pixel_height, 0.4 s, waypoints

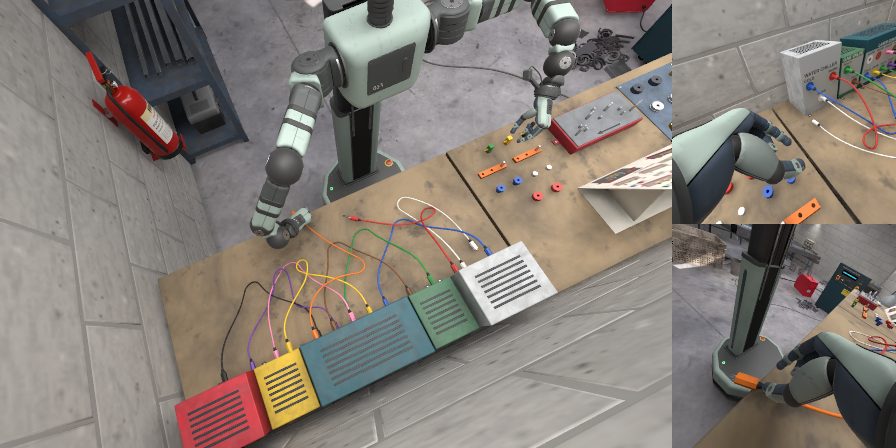R -216 1046 426, -22 90 37, 80 -4 59, 12, tips 13 22 105, 13 57 105, 6 36 62, -8 34 56. L 483 841 583, -55 81 -20, -33 1 94, 12, tips 12 -22 104, 13 -57 105, 6 -36 62, -8 -34 55. Base. Camera 1092, -7 93 35, 100 8 0

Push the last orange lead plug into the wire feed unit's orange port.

R297215036500497499500t500500500i500500500m500500500r500500500 L516134251500500500501t500500500i500500500m500500500r500500500 B500500500
